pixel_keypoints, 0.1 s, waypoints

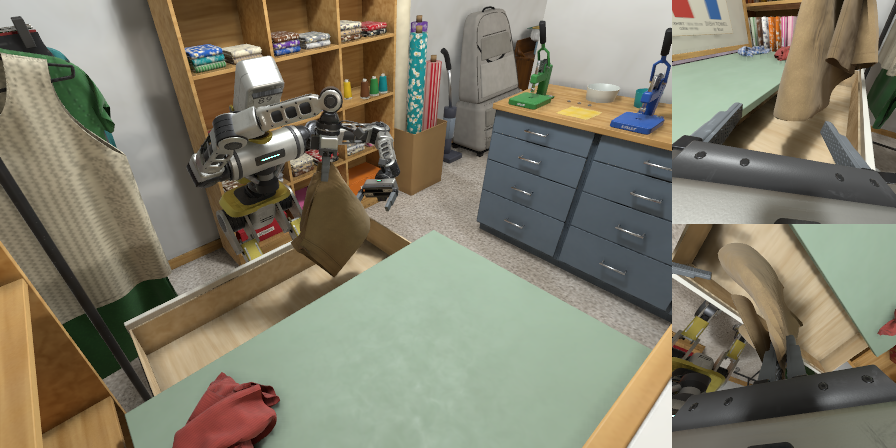R -33 -136 1062, -9 90 43, 9 44 -89, 8. L 116 -57 1240, -39 70 -60, -85 -3 52, 110. Base. Camera 1523, -7 -82 -57

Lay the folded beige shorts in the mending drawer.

R491364499487426496488429504 L542440499515474495551472498 B500500500
